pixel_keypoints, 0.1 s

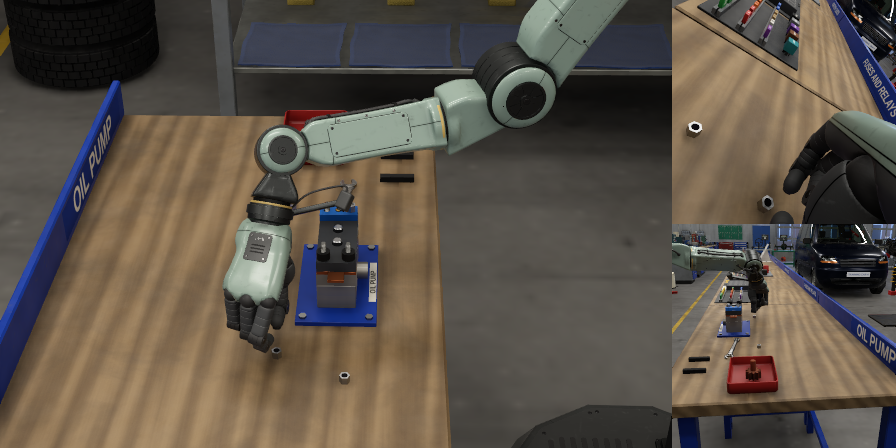R -92 159 1583, 2 83 56, -30 54 -79, 9, tips 22 37 129, 23 77 130, 8 52 89, -14 48 79. Base. Camera 1859, -2 -83 -56

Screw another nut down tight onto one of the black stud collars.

R431567500439659501431680499t500499500i500501500m500500500r500500500 B500500500
